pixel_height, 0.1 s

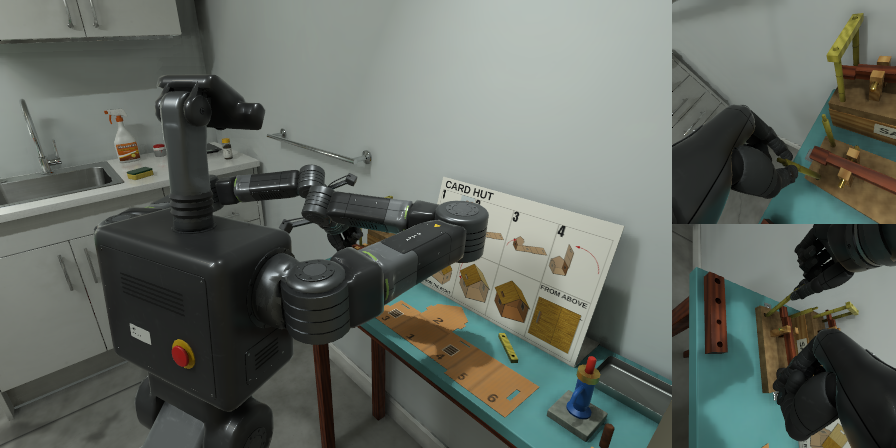R 10 509 934, 34 94 -1, 6 -1 100, 0, tips 21 44 80, 17 48 125, 6 44 74, -10 40 66, -22 39 60. L -18 508 1103, 22 97 1, -3 1 -100, 0, tips 15 -36 124, 16 -56 126, 6 -44 69, -10 -40 61, -21 -39 56. Base. Camera 623, -2 41 91, 100 5 0

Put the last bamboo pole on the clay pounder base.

R348255114t500500500i500500500m500500500r500500500l500500501 L337229113500500500500t501495499i501505499m500500500r500500500l500500500 B500500500
